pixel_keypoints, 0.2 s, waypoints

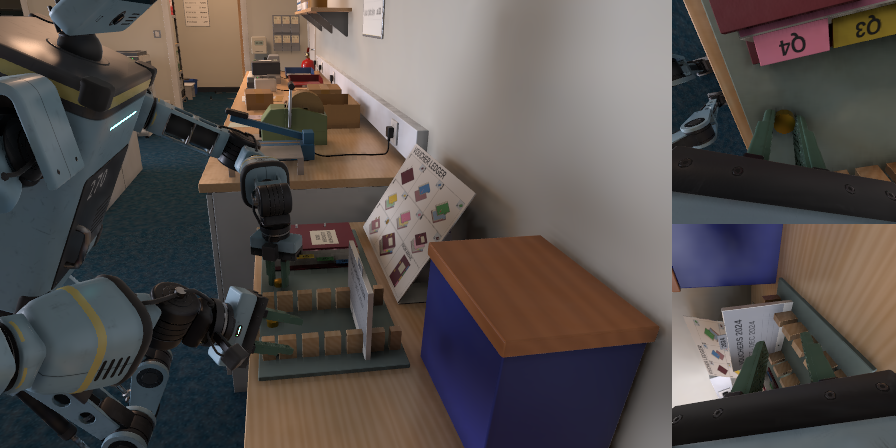R -77 184 750, 76 27 60, -31 95 -4, 40. L -137 136 1080, 0 91 41, 95 13 -27, 23. Base. Camera 591, 1 -91 -41

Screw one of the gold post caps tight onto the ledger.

R388649499459638500447689500 L441500497447570499439568493 B500500500
